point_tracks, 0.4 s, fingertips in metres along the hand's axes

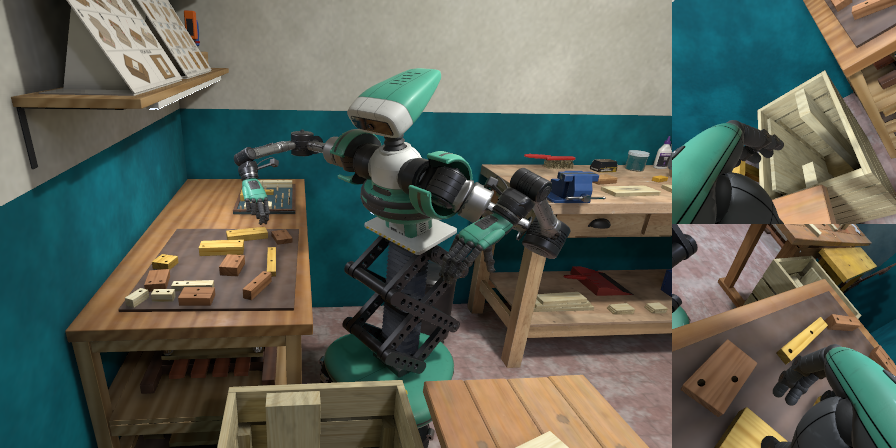R -263 -20 1514, -3 92 39, 45 36 -82, 37, tips 14 21 124, 24 73 125, 6 73 125, -10 40 66, -22 39 60. L 290 102 952, -4 93 37, 95 -7 29, 96, tips 15 12 123, 21 -106 124, 4 -106 125, -13 -107 122, -28 -104 102. Base. Camera 649, 3 -92 -38
0: (258.2, 184.3, 1.467)
1: (257.2, 214.4, 1.537)
2: (262.2, 220.0, 1.491)
3 thumb: (0.014, 0.021, 0.124)
4 index: (0.024, 0.073, 0.125)
5 middle: (0.006, 0.073, 0.125)
6 ring: (-0.010, 0.040, 0.066)
7 little: (-0.022, 0.039, 0.060)
10: (476.0, 218.6, 0.907)
11: (489.6, 266.7, 0.969)
12: (443.8, 272.3, 0.936)
13 thumb: (0.015, 0.012, 0.123)
14 index: (0.021, -0.106, 0.124)
15 middle: (0.004, -0.106, 0.125)
16 ring: (-0.013, -0.107, 0.122)
17 little: (-0.028, -0.104, 0.102)
base: (0.000, 0.000, 0.000)

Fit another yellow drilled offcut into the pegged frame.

0: (263.2, 193.6, 1.396)
1: (257.7, 226.0, 1.455)
2: (271.5, 229.7, 1.430)
3 thumb: (0.015, 0.021, 0.124)
4 index: (0.024, 0.072, 0.125)
7 little: (-0.021, 0.039, 0.060)
10: (476.0, 218.8, 0.907)
11: (489.6, 266.8, 0.969)
12: (443.8, 272.4, 0.936)
